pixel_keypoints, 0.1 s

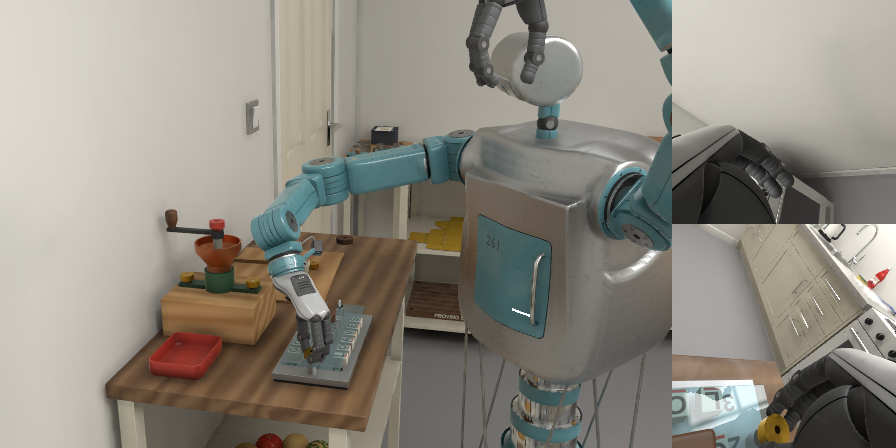R -43 219 1169, -1 95 31, 50 28 -82, 18, tips 14 30 124, 25 64 125, 6 63 125. L 194 -171 763, -1 95 30, 88 -13 45, 45, tips 15 -17 124, 21 -77 125, 4 -77 125. Base. Camera 1471, 1 -95 -30

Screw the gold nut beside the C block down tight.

R474592500474682496476692504t504525490i497484495m500487494 L679121499693272501646276498t500500500i500500500m500500500 B500500500
